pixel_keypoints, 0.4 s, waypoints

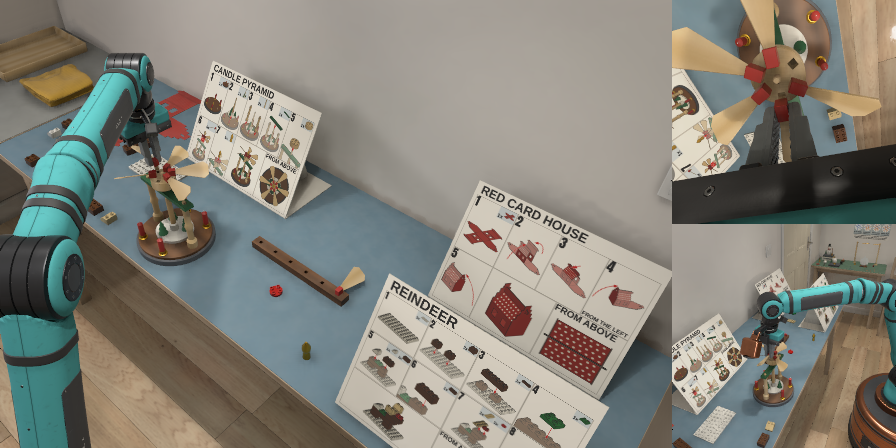R -431 -155 1394, 0 71 70, -72 49 -49, 12. Base. Camera 1081, 1 -73 -68

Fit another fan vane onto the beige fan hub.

R307338499322399497315404501 B500500500
